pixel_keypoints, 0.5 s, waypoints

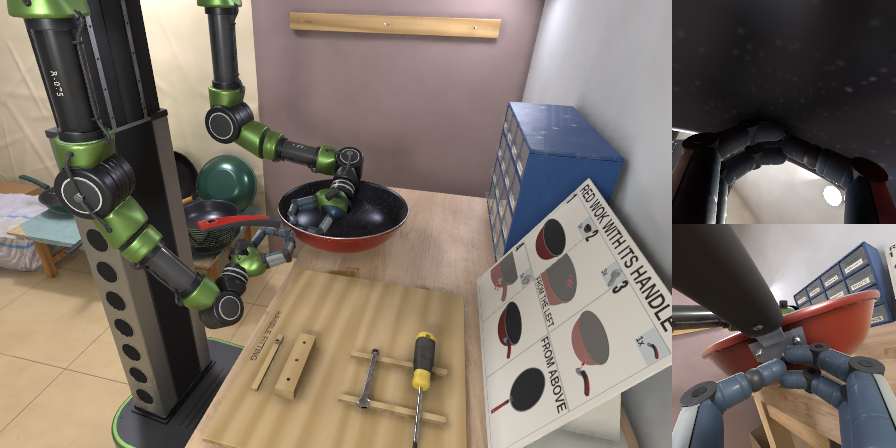R -108 22 998, 80 -53 28, 59 60 -54, 0, tips 0 -7 129, 12 9 132, -12 2 128. L -102 9 991, -80 51 -32, 60 65 -46, 0, tips 0 6 128, 12 -9 131, -12 -3 128. Base. Camera 1439, 2 -87 -49

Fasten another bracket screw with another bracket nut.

R411555500t500507496i500491494m500499499 L498468494456504498455502508t500494497i500507496m500501500 B500500500
